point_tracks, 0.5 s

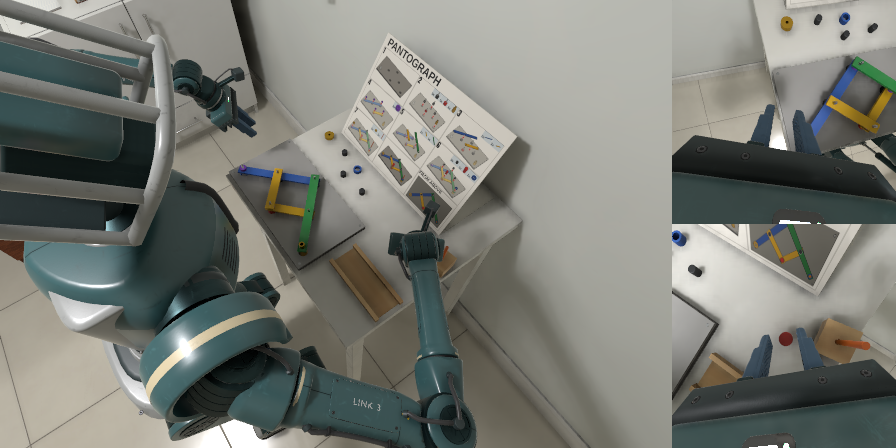R 179 49 975, 12 1 99, 98 13 -12, 35. L -223 -252 1094, 52 35 78, 18 85 -49, 27. Base. Camera 928, -4 -50 -87
0: (415.4, 246.2, 0.856)
1: (400.0, 242.3, 0.979)
2: (423.8, 245.6, 0.972)
10: (215.6, 99.8, 1.000)
11: (250.3, 133.0, 1.082)
12: (248.9, 119.8, 1.105)
base: (0.000, 0.000, 0.000)

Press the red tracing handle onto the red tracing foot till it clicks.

0: (414.2, 248.7, 0.875)
1: (399.7, 244.4, 0.997)
2: (423.0, 247.6, 0.990)
10: (215.5, 99.7, 1.000)
11: (250.2, 132.9, 1.082)
12: (248.8, 119.7, 1.105)
